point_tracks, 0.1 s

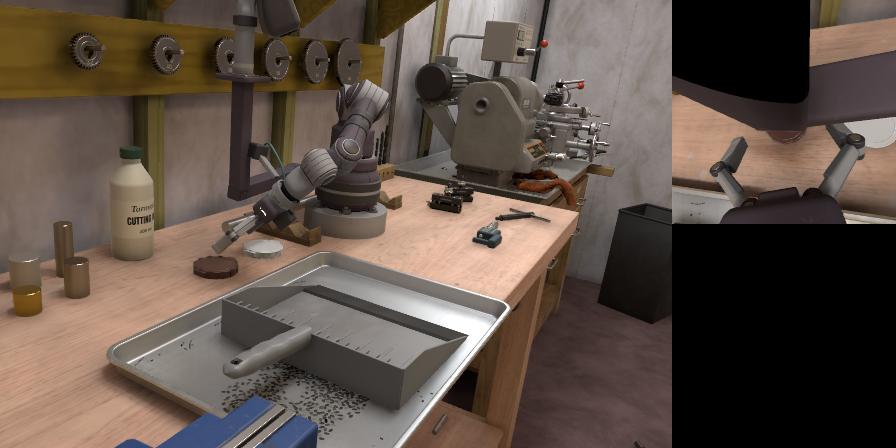R -162 25 885, -73 56 40, 30 -26 92, 92. Camera 353, 8 -95 -29
0: (284.6, 194.2, 0.838)
1: (212.8, 249.9, 0.834)
2: (246.5, 229.0, 0.937)

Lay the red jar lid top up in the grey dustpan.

0: (283.2, 197.9, 0.841)
1: (211.6, 253.5, 0.837)
2: (245.4, 232.2, 0.939)
